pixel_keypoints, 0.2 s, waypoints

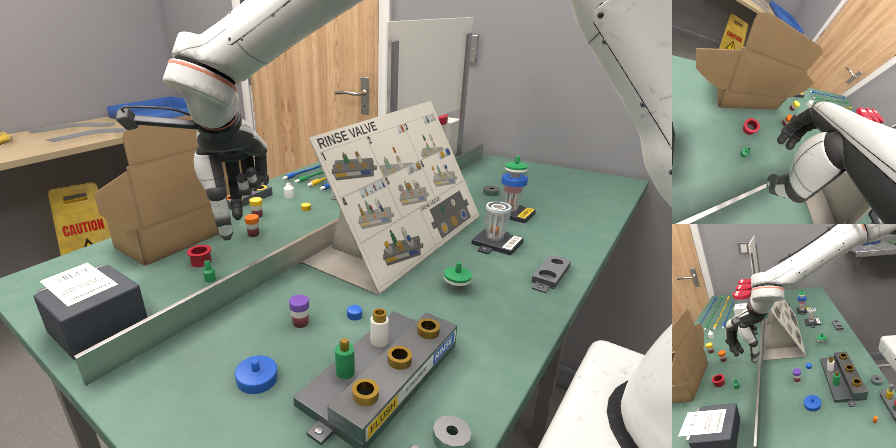R -191 -10 785, 4 91 41, -12 -40 91, 61, tips 21 25 177, 34 107 178, 9 108 178, -14 57 94, -30 56 84. Base. Camera 452, -3 -91 -42

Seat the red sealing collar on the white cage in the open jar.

R367396544370504541383476543t500499500i500501500m500500500r500500500l500500500 B500500500
